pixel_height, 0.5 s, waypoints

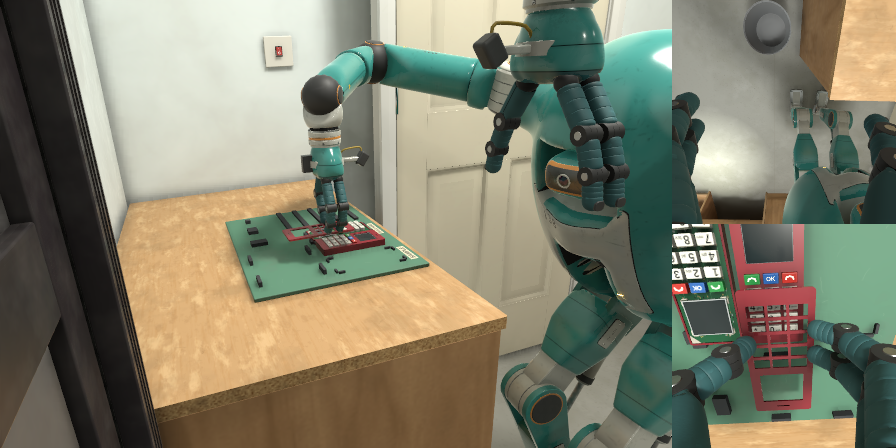R -27 284 819, 0 100 -2, 33 -2 -94, 40, tips 0 -31 145, 12 26 146, -12 26 146. L 198 111 434, 0 100 0, -31 0 95, 126, tips 0 75 145, 12 -74 147, -12 -74 147. Base. Camera 354, -2 33 94, 100 5 0

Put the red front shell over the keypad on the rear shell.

R346212058500500499485t500505499i500495499m500496499 L540173243500500500500
